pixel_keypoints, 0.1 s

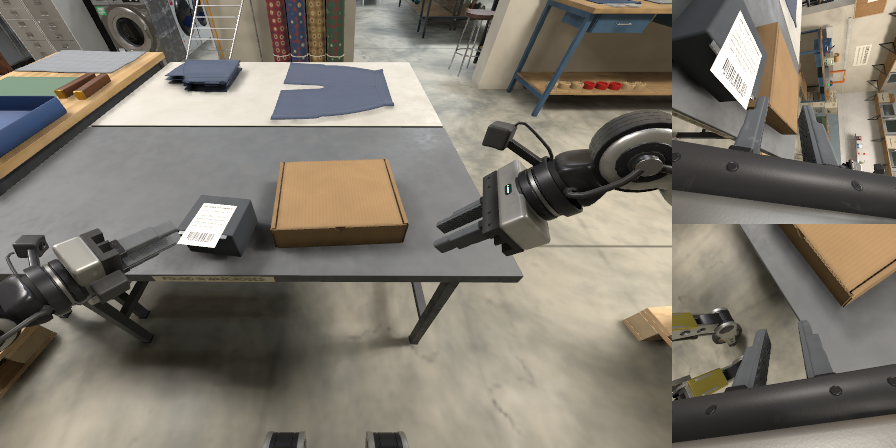R 165 16 398, -54 40 74, 35 -69 63, 30. L -277 19 432, 56 -44 70, 45 -55 -70, 32. Base. Head 0 48. Camera 480, 0 -67 -74

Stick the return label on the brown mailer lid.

R694458501 L235603512320514497326540500 B500500500
